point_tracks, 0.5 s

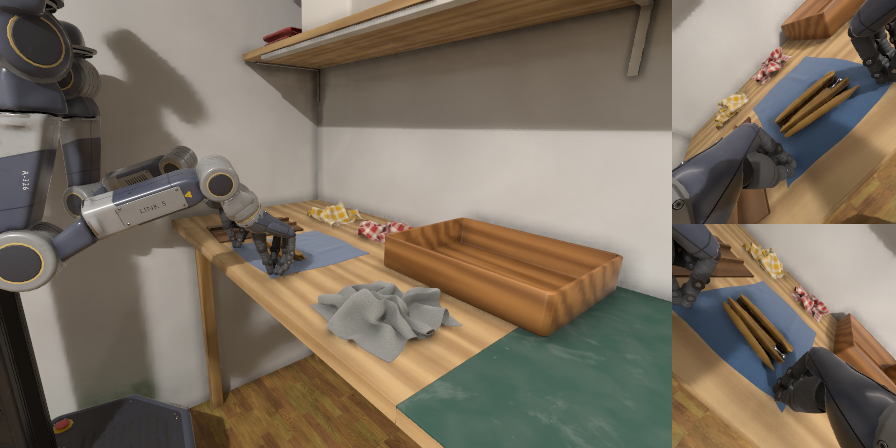R -136 92 770, 1 96 28, 70 -20 68, 0, tips 14 42 125, 22 49 125, 3 47 126, -12 47 122, -27 49 109. L -256 46 932, 2 96 27, -90 13 -41, 0, tips 16 -42 125, 25 -48 125, 6 -47 126, -10 -41 61, -21 -40 55. Base. Camera 1070, 1 -96 -27
0: (268.2, 211.7, 0.736)
1: (267.8, 267.3, 0.763)
2: (275.4, 264.7, 0.777)
3: (0.014, 0.042, 0.125)
4: (0.022, 0.049, 0.125)
5: (0.003, 0.047, 0.126)
6: (-0.012, 0.047, 0.122)
7: (-0.027, 0.049, 0.109)
10: (231.9, 195.4, 0.900)
11: (232.3, 241.5, 0.928)
12: (240.1, 240.3, 0.936)
13: (0.016, -0.042, 0.125)
14: (0.025, -0.048, 0.125)
15: (0.006, -0.047, 0.126)
16: (-0.010, -0.041, 0.061)
17: (-0.021, -0.040, 0.055)
base: (0.000, 0.000, 0.000)

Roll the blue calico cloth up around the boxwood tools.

0: (268.9, 210.3, 0.736)
1: (268.3, 266.0, 0.762)
2: (275.9, 263.4, 0.776)
3: (0.016, 0.056, 0.121)
4: (0.021, 0.041, 0.123)
5: (0.004, 0.044, 0.124)
6: (-0.012, 0.048, 0.122)
7: (-0.027, 0.050, 0.109)
10: (232.4, 194.2, 0.900)
11: (232.7, 240.3, 0.928)
12: (240.5, 239.2, 0.936)
13: (0.016, -0.056, 0.121)
14: (0.022, -0.042, 0.123)
15: (0.006, -0.042, 0.123)
16: (-0.010, -0.041, 0.057)
17: (-0.021, -0.041, 0.052)
